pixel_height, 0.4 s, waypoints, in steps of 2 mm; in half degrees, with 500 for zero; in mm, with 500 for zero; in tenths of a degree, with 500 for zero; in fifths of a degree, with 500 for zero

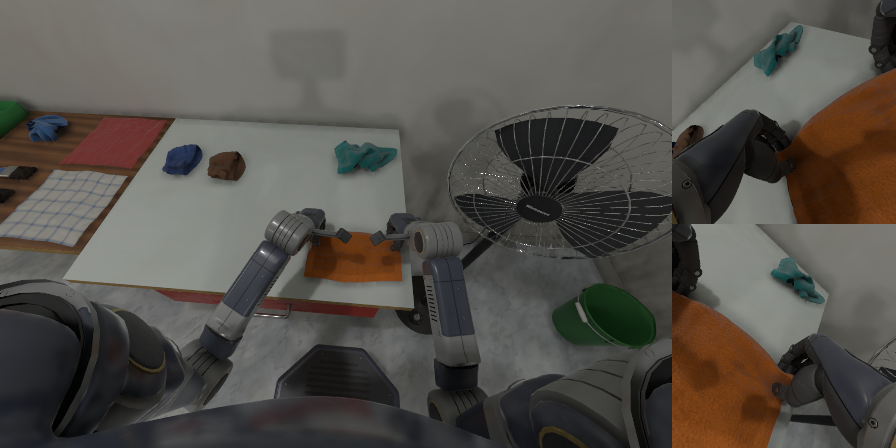R 157 609 337, -5 100 0, -3 0 100, 19, tips 15 29 125, 21 63 125, 4 63 125, -13 64 122, -28 66 109. L -48 609 351, 5 100 -1, -14 0 -99, 18, tips 15 -30 125, 21 -63 125, 4 -63 125, -12 -64 122, -27 -66 109. Base. Head 5 57. Camera 1431, 0 84 54, 100 0 0

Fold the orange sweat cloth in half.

R391239411499500500514t500491499i500506500m500505500r500506500l501506500 L318234411499500500516t500510500i500494501m500494501r500494500l500494500 B500500500 E496500
